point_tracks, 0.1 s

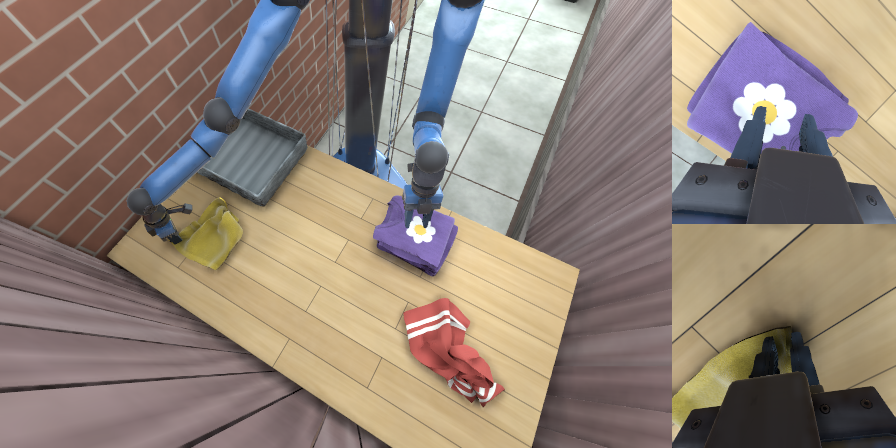R -543 44 1054, -6 47 88, -57 -74 36, 18. L 232 -6 902, 3 68 74, -100 1 3, 40. Base. Camera 977, -3 -41 -91
0: (158.6, 218.9, 0.949)
1: (176.4, 240.4, 1.047)
2: (172.1, 231.8, 1.061)
10: (422.6, 189.5, 0.813)
11: (404.7, 220.9, 0.902)
12: (425.8, 220.8, 0.901)
base: (0.000, 0.000, 0.000)

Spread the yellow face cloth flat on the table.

0: (159.2, 219.5, 0.952)
1: (176.6, 239.7, 1.053)
2: (173.3, 233.1, 1.064)
10: (422.4, 189.7, 0.813)
11: (404.6, 221.1, 0.903)
12: (425.6, 220.9, 0.901)
